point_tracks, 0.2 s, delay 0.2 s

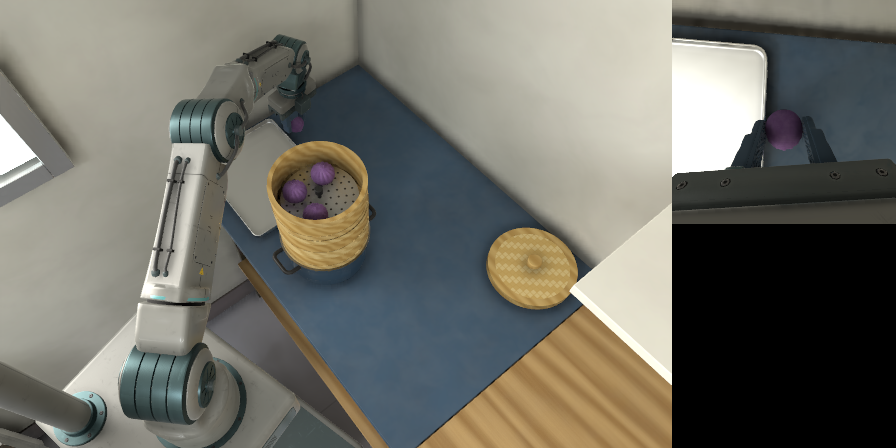R -101 -251 1308, -1 45 89, 69 -65 33, 40. Camera 1042, -5 -51 -86
0: (290.6, 87.5, 1.201)
1: (285.1, 127.8, 1.299)
2: (302.5, 113.6, 1.318)

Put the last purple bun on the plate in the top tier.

0: (278.5, 93.7, 1.193)
1: (284.0, 139.6, 1.278)
2: (297.5, 123.1, 1.302)
